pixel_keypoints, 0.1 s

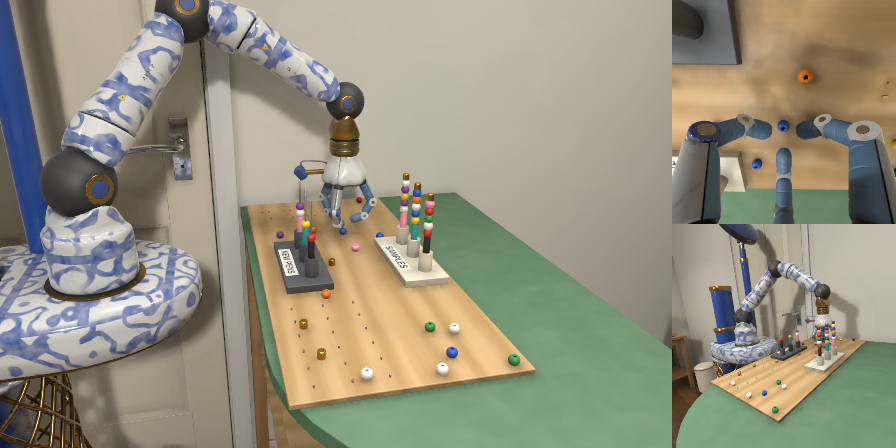R 15 -2 1114, -1 93 36, 29 -35 89, 30, tips 0 -23 132, 20 11 132, -20 11 132. Base. Camera 446, 1 -93 -37

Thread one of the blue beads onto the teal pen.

R507418501503505504509494498t500502500i499500500m501500500 B500500500
